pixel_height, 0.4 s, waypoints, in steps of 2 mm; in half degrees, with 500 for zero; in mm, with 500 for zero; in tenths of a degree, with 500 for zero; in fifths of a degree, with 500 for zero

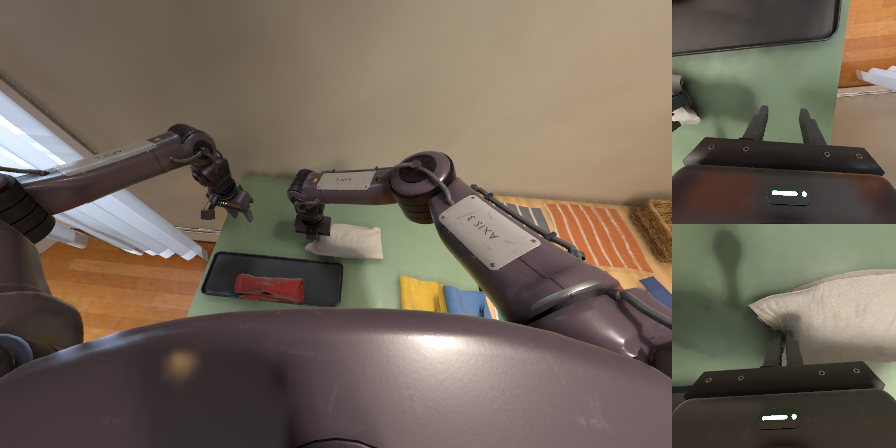R -70 714 347, 1 100 0, 99 -1 -11, 6. L -300 615 378, 0 100 0, -96 0 27, 44. Base. Head 0 60. Camera 1508, 0 87 49, 100 0 0

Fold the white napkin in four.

R317238395500500500499 L241215447 B500500500 E500499
